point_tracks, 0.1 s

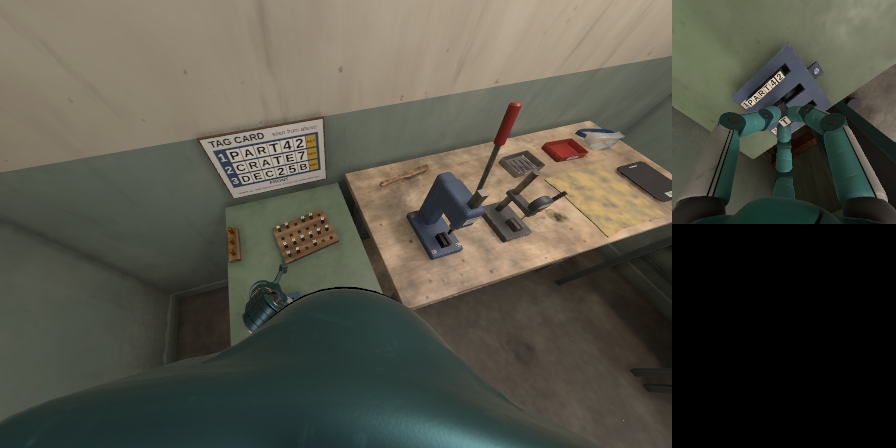R -175 258 689, 7 51 86, 60 67 -44, 10, tips 0 -13 152, 11 6 152, -12 7 153. Base. Camera 823, 0 -54 -84
0: (265.2, 298.0, 0.586)
1: (275.8, 302.7, 0.696)
2: (280.6, 310.9, 0.682)
3: (0.000, -0.013, 0.152)
4: (0.011, 0.006, 0.152)
5: (-0.012, 0.007, 0.153)
base: (0.000, 0.000, 0.000)

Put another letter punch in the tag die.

0: (266.6, 301.4, 0.590)
1: (277.4, 306.9, 0.698)
2: (281.0, 312.0, 0.689)
3: (0.000, -0.008, 0.150)
4: (0.004, 0.002, 0.149)
5: (-0.004, 0.002, 0.149)
